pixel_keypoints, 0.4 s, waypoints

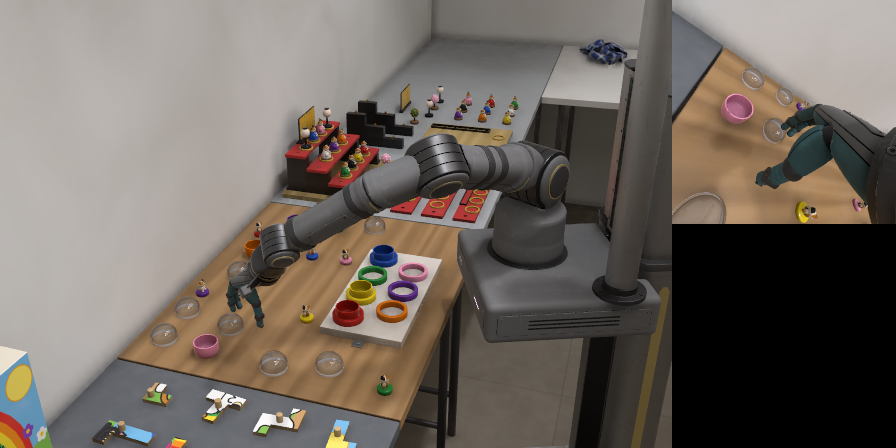R -172 174 1537, 4 88 47, -68 -32 66, 66, tips 13 0 105, 18 79 105, 3 78 105. Base. Camera 936, -3 -88 -46

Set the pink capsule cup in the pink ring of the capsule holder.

R362575492384665497354645487t500500500i500499500m500500500 B500500500
